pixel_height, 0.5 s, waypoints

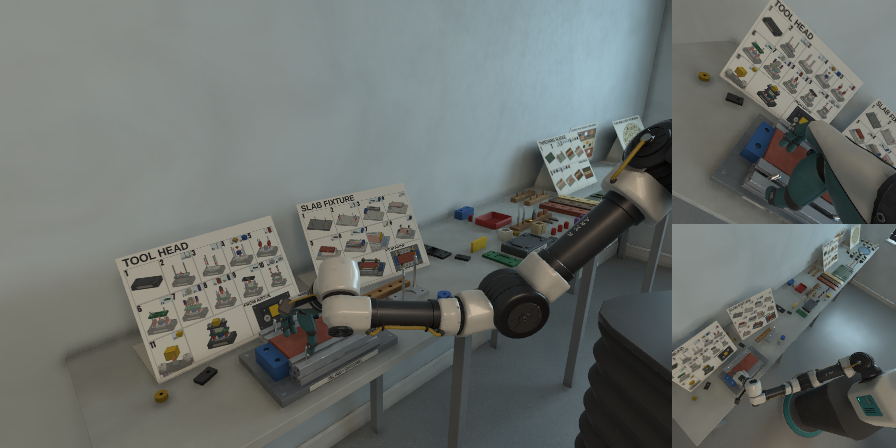R -99 545 774, -7 99 8, -62 -10 78, 60, tips 15 9 124, 24 84 126, 6 84 125, -10 40 66, -21 39 60. Base. Camera 664, -1 35 94, 100 4 0

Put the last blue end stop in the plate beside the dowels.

R326323129495505503536t500479499i500519500m500522500r500500500l500500500 B500500500
